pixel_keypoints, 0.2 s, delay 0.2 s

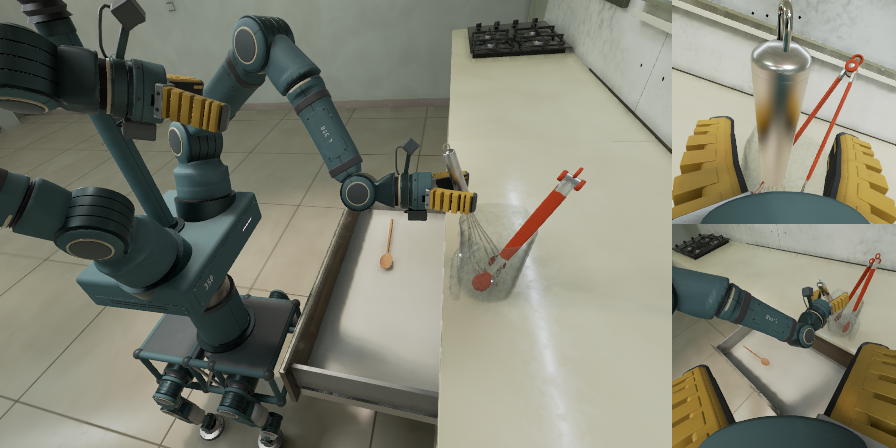R -166 -163 463, 80 -3 59, 52 52 -68, 87. L 238 -61 618, 98 1 -21, -19 50 -85, 70. Camera 941, -12 -78 -62

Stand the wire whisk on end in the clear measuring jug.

R273293500 L553447500621461504616432497
